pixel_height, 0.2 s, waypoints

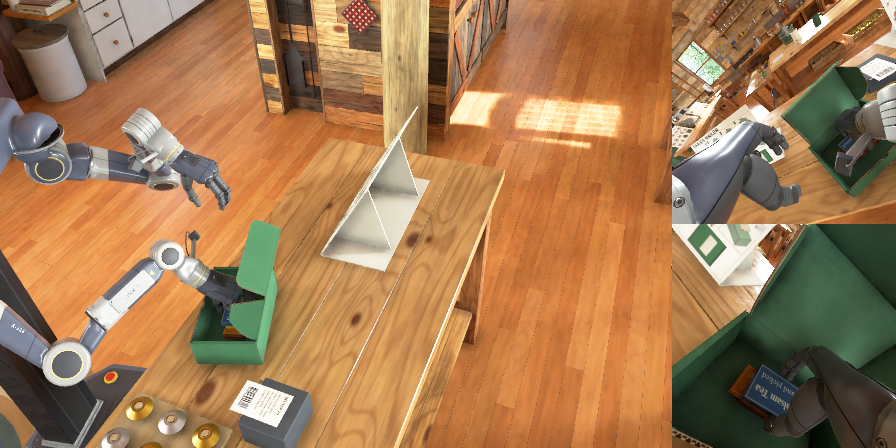R -343 1108 963, 3 100 0, 100 -3 -8, 59, tips 15 5 125, 23 78 125, 6 78 125, -10 43 56, -22 42 51. L -388 892 1118, 9 100 -3, -96 10 28, 53, tips 15 -14 124, 23 -82 125, 7 -81 125, -10 -40 66, -22 -39 59. Base. Camera 1169, -6 66 75, 100 9 0

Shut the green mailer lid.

R233300085500500500525t500491500i500516500m500516500r500498505l500497504 L209195324500495503502t500502500i500501500r500499500l501500500 B500500500
